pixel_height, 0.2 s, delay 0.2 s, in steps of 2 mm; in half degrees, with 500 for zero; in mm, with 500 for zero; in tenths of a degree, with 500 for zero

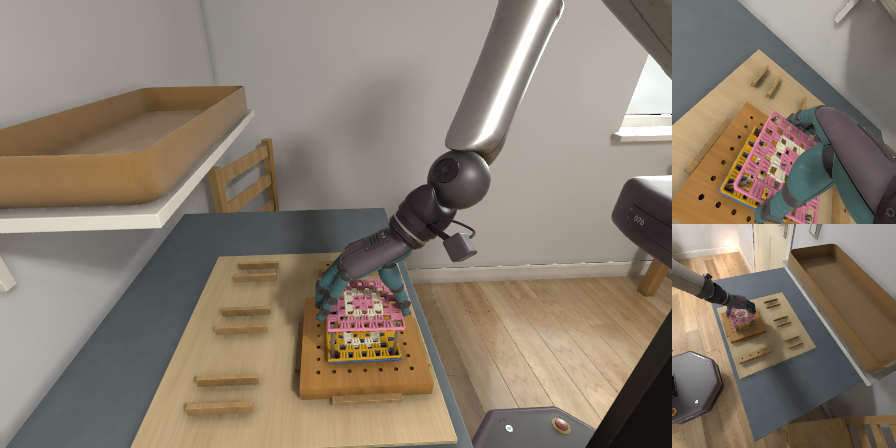R 35 366 384, -3 100 -1, -100 -3 -5, 96, tips 15 -17 121, 21 110 122, 4 105 125, -13 107 121, -27 99 105. Base. Camera 1263, -1 49 87, 100 1 0

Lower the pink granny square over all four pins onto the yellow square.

R360326431503499500499t499505501i500494502m500498501r500499501l500501500 B500500500
